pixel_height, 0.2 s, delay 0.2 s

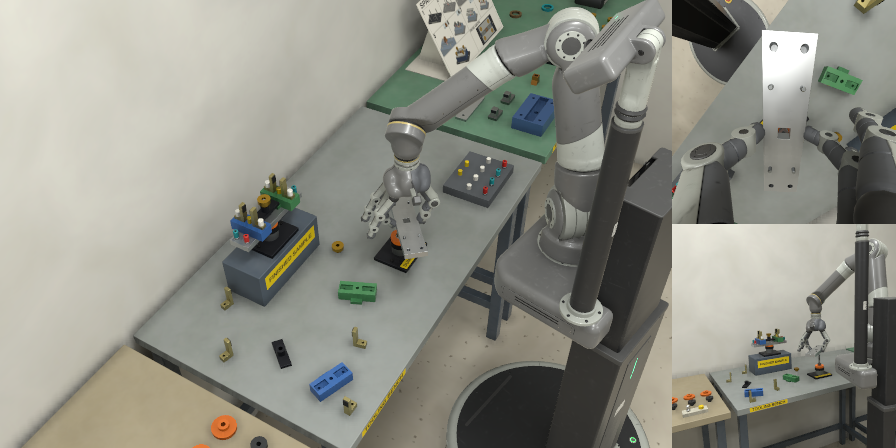R 95 1305 1368, 0 100 -1, -99 0 -14, 49, tips 0 -37 175, 30 94 177, 0 35 178, -30 99 175. Base. Camera 1494, -4 69 72, 100 6 0

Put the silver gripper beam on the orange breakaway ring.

R401205186500560500485t500526492i500500500m500461485r500501500
